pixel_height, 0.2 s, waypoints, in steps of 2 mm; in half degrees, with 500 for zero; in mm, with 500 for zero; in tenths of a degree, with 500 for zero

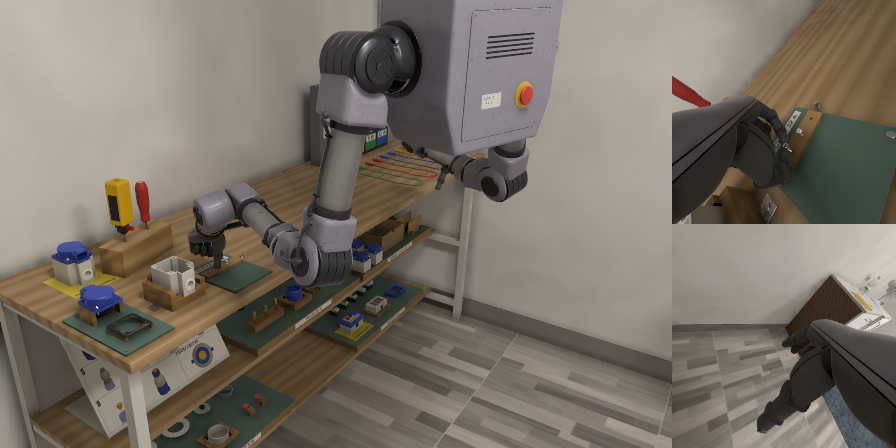R 368 583 1689, -1 100 5, 99 0 14, 96, tips 15 -12 123, 26 105 124, 5 106 125, -16 106 122, -40 102 103. L -288 651 1288, 0 100 7, 39 6 -92, 0, tips 16 -36 108, 22 -56 110, 5 -43 71, -11 -41 63, -27 -38 57. Base. Camera 1455, 0 39 92, 100 -1 0

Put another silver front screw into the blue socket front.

R456184436 L206253420499496503500t501498499i500501499m500500500r500500500l500500500
